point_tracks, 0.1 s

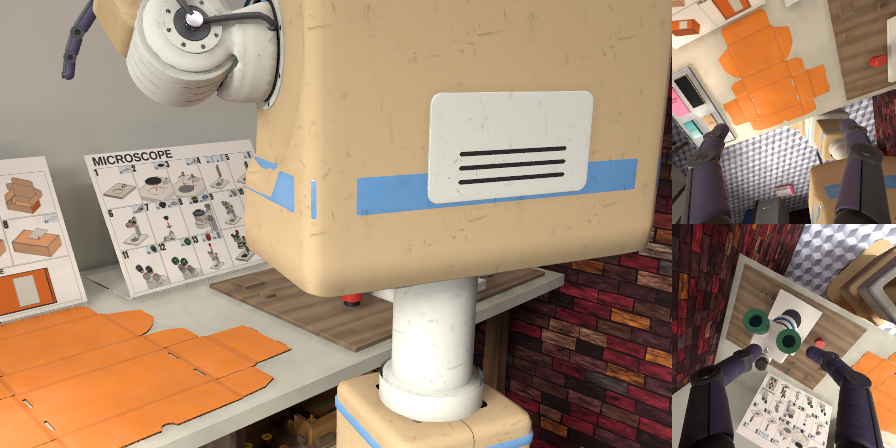R 192 -238 1155, 8 88 46, -38 46 -81, 51, tips 0 -34 146, 0 34 146. L -290 -213 910, -1 97 24, 91 -9 41, 126, tips 0 75 146, 0 -74 147. Base. Camera 452, 1 -97 -24
0: (444.5, 16.2, 1.099)
1: (449.5, 81.0, 1.183)
2: (439.6, 92.9, 1.126)
3: (0.000, -0.034, 0.146)
4: (0.000, 0.034, 0.146)
10: (118.7, -24.3, 0.881)
11: (178.0, 68.4, 0.940)
12: (67.7, 67.9, 0.880)
13: (0.000, 0.075, 0.146)
14: (0.000, -0.074, 0.147)
base: (0.000, 0.000, 0.000)

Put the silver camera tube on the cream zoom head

0: (444.3, 15.9, 1.098)
1: (449.3, 80.7, 1.182)
2: (439.3, 92.7, 1.124)
3: (0.000, -0.035, 0.146)
10: (118.0, -24.3, 0.880)
11: (177.4, 68.4, 0.939)
12: (66.9, 67.9, 0.879)
base: (0.002, -0.002, 0.008)
